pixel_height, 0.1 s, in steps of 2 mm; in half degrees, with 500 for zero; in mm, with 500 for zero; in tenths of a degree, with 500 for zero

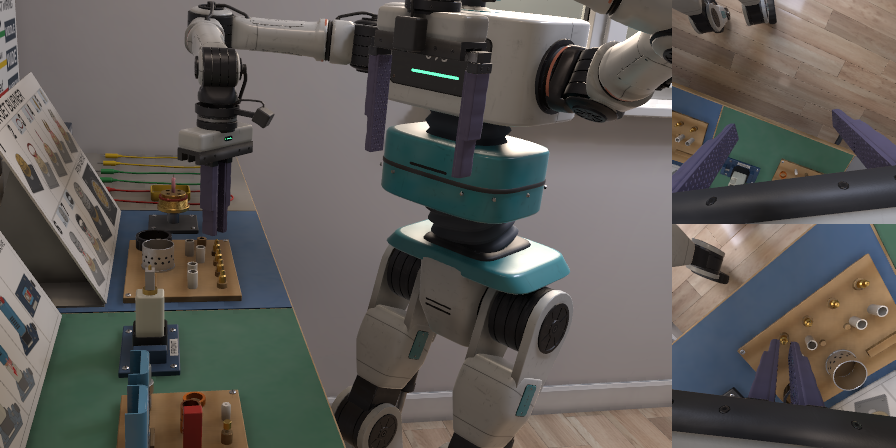R -170 412 1176, 0 100 0, -54 0 -84, 14. L 112 199 882, 0 100 0, 68 0 -73, 128. Base. Camera 1323, 2 32 95, 100 -8 0

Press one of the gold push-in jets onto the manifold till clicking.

R213229452500500500500 L415152562
